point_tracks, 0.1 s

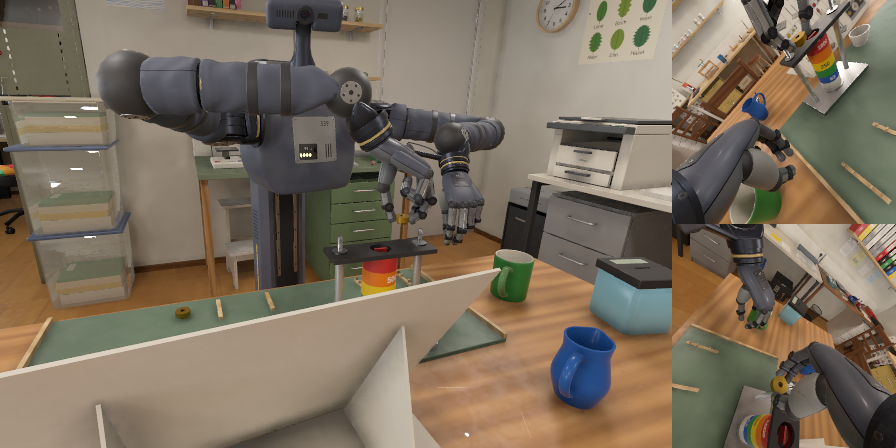R 115 -15 654, -3 95 31, 100 0 9, 20, tips 16 29 124, 23 65 125, 6 63 124, -10 43 56, -22 42 51. L 243 27 812, -2 95 30, -4 -31 95, 11, tips 15 -34 124, 24 -60 126, 6 -60 126, -10 -40 66, -21 -39 59. Base. Camera 411, 2 -95 -31
0: (407.7, 143.2, 0.617)
1: (390.4, 214.0, 0.652)
2: (412.9, 214.0, 0.656)
3: (0.016, 0.029, 0.124)
4: (0.023, 0.065, 0.125)
5: (0.006, 0.063, 0.124)
6: (-0.010, 0.043, 0.056)
7: (-0.022, 0.042, 0.051)
10: (455.4, 180.1, 0.776)
11: (446.4, 233.1, 0.827)
12: (451.1, 238.0, 0.797)
13: (0.015, -0.034, 0.124)
14: (0.024, -0.060, 0.126)
15: (0.006, -0.060, 0.126)
16: (-0.010, -0.040, 0.066)
17: (-0.021, -0.039, 0.059)
base: (0.000, 0.000, 0.000)

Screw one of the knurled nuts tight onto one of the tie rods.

0: (422.0, 138.1, 0.590)
1: (407.8, 212.3, 0.625)
2: (422.5, 212.3, 0.628)
3: (0.017, 0.040, 0.121)
4: (0.023, 0.058, 0.123)
5: (0.006, 0.060, 0.123)
7: (-0.022, 0.041, 0.051)
10: (455.3, 180.1, 0.776)
11: (446.4, 233.1, 0.827)
12: (451.0, 238.0, 0.798)
